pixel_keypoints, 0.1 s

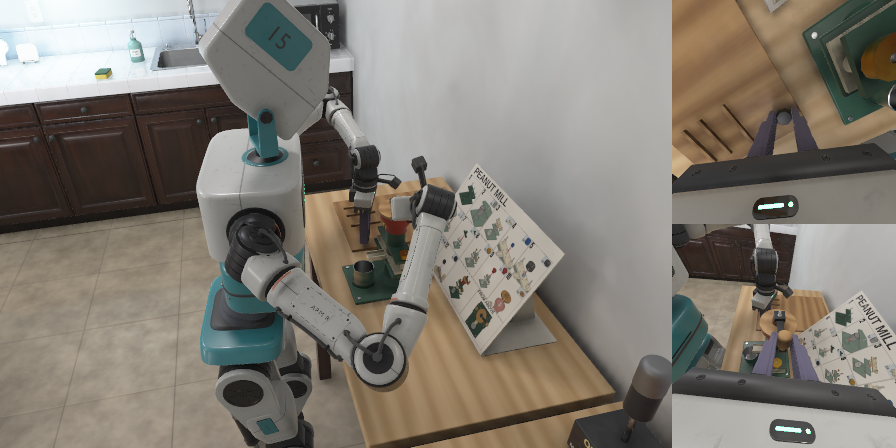R 173 -31 1210, -4 2 100, 100 -6 4, 24. L 85 35 1545, 2 83 56, -19 55 -81, 28. Base. Camera 924, -3 -83 -56

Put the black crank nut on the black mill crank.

R583475500568479500577478499 L528449486528504494528499480 B500500500
